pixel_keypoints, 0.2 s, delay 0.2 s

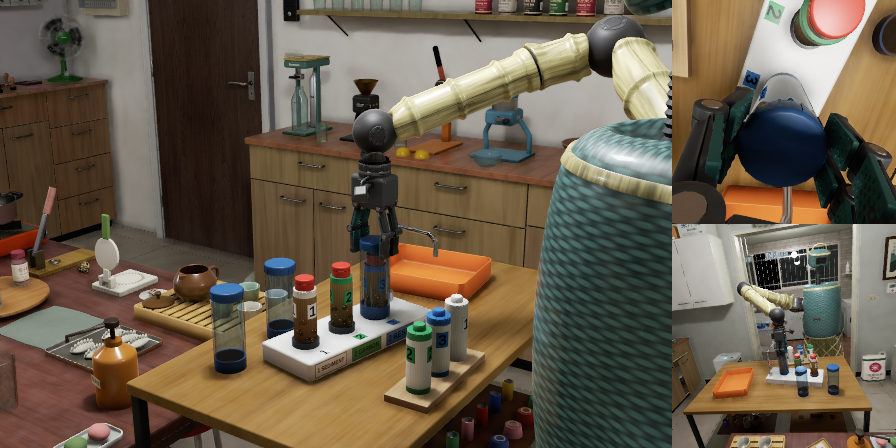R 77 43 1672, 1 95 30, -76 -19 62, 60. Base. Camera 1616, -1 -96 -29

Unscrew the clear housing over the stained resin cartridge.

R539444502556529519522532483 B500500500
